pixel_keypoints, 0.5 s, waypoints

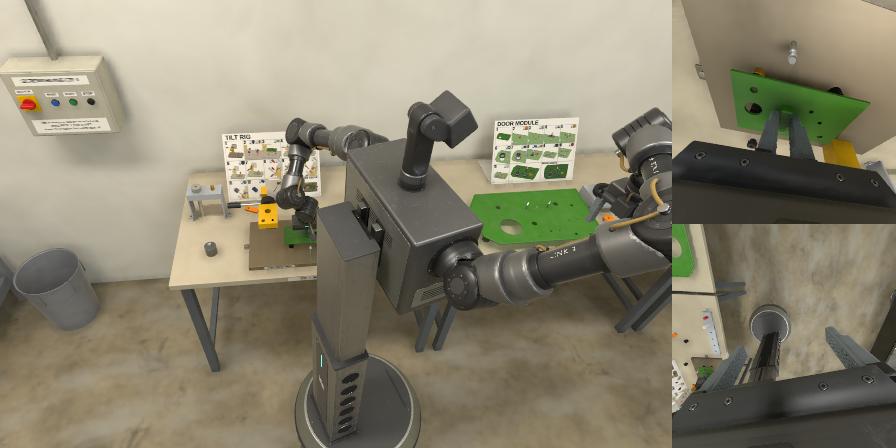R 620 24 969, -3 70 71, 39 67 -64, 110. L -119 31 1745, -6 41 91, -99 7 -10, 15. Base. Camera 1341, 3 -70 -71

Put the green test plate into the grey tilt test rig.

R801455500 L471492502467511502473510501 B500500500
